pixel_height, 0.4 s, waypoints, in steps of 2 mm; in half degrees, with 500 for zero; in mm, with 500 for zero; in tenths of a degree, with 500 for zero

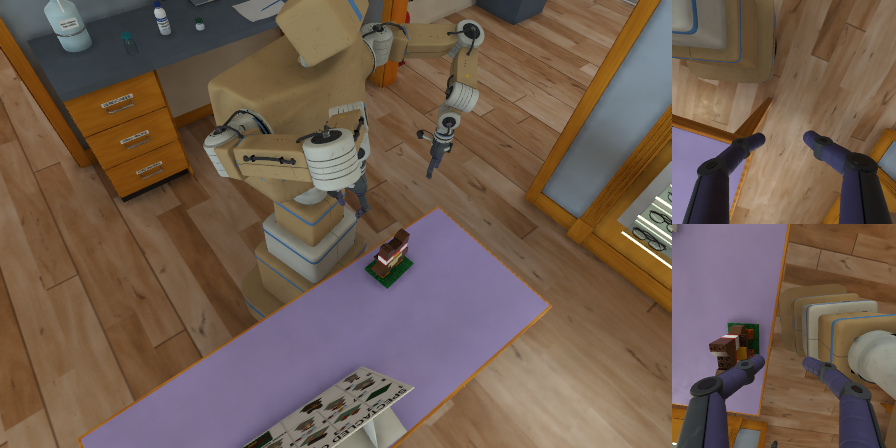R 57 904 729, 0 100 0, -71 0 71, 43, tips 0 -30 146, 0 29 146. L 359 1054 1023, 0 100 0, 51 0 86, 43, tips 0 31 146, 0 -29 147. Base. Camera 1861, 2 80 60, 100 -2 0

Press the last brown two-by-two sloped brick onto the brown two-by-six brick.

done
